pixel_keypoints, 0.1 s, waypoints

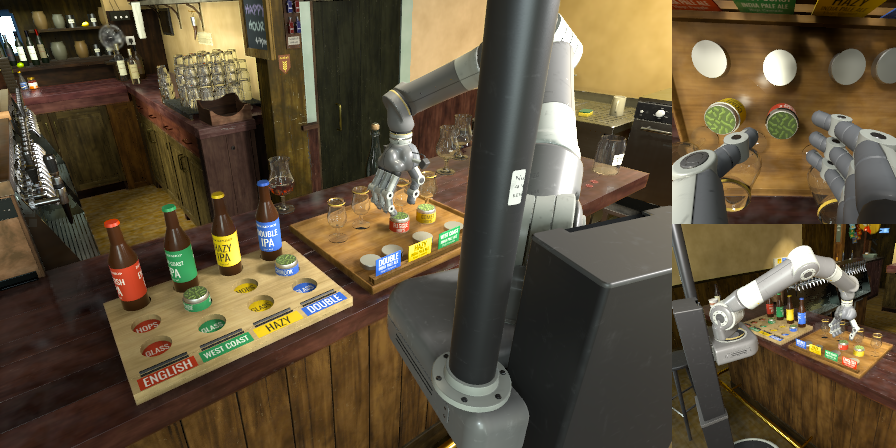R 180 -64 1256, 4 89 45, -84 27 -47, 69, tips 0 -47 176, 30 45 178, 0 45 178, -30 44 178. Base. Camera 622, -4 -89 -46

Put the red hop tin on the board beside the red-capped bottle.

R563419509572472507551482510t500501500i500501501m500499500r500500501 B500500500
